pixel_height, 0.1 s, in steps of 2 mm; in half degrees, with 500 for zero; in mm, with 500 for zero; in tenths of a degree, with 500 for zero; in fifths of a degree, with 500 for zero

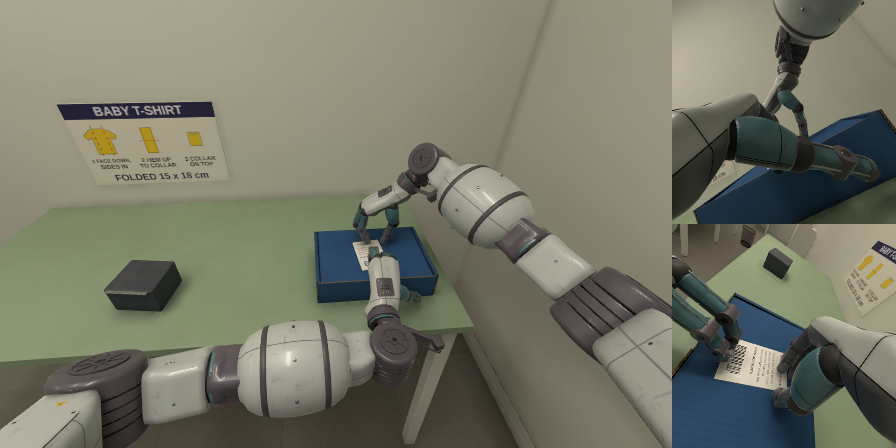R 113 507 660, 0 100 0, -99 0 10, 25, tips 21 35 153, 30 80 155, 6 81 155. L 109 521 540, -2 59 81, 4 81 -59, 66, tips 109 10 125, 30 -77 155, 6 -77 155. Base. Head -5 35. Camera 1382, 0 57 82, 100 0 0

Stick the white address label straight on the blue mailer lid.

R375237437500500500501t500500501i500500501m500500500 L377269429500500500499t506498496i500501500 B500500500
